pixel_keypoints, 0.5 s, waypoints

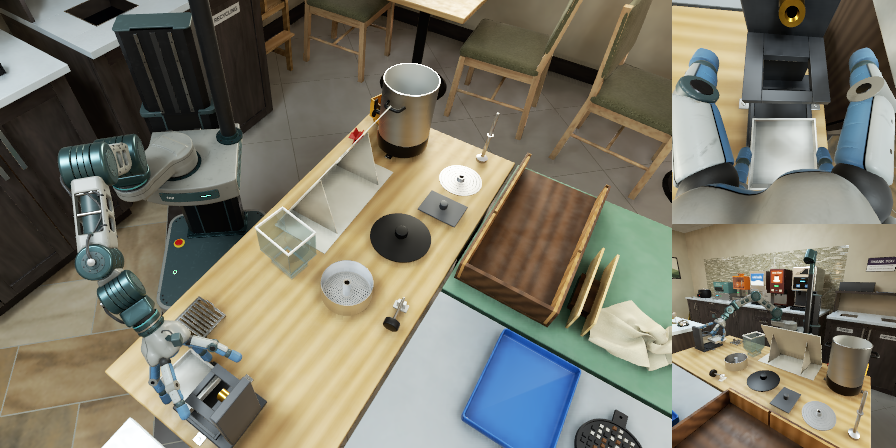R -310 351 998, 51 81 30, -86 50 12, 160, tips 0 -106 151, 107 0 151, 0 88 157, -88 0 157. Base. Camera 1862, 1 -62 -78

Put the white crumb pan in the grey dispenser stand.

R338687508404713506341769511i500500500m500486503r515500504
